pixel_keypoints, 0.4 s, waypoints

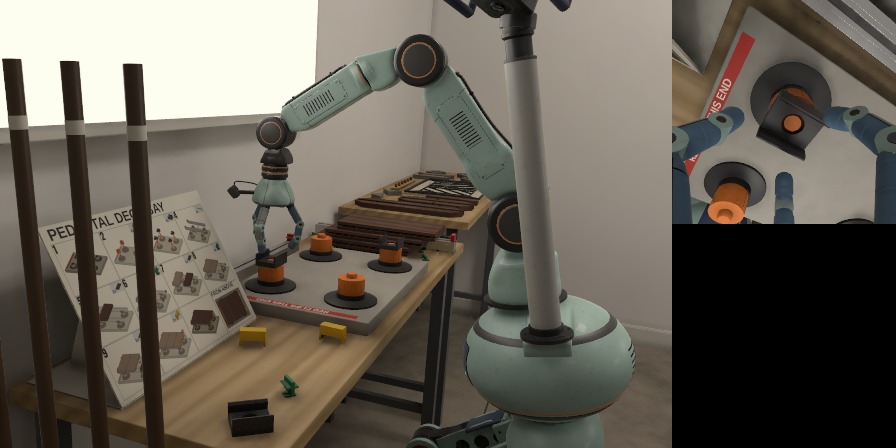R -148 43 1428, -7 98 21, 35 -17 92, 76, tips 0 -46 147, 40 23 147, -40 23 146. Base. Camera 499, 5 -97 -22

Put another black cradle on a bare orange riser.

R434447427430539421434521434t500500500i500500500m499501500 B500500500
